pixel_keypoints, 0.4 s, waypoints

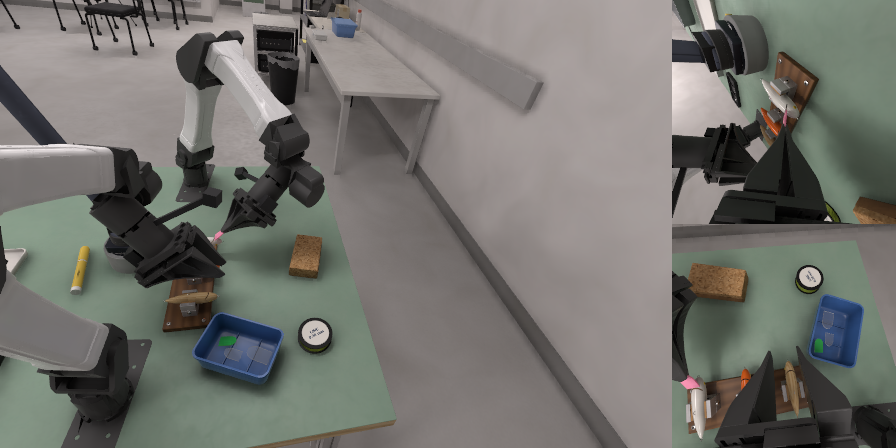R -207 74 584, 49 69 53, 22 50 -84, 32. L -239 9 713, -62 78 -6, 59 52 62, 0. Camera 567, 11 -76 -64

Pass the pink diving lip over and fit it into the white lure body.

R332492499384549500382576500 L423441501391507498386503504
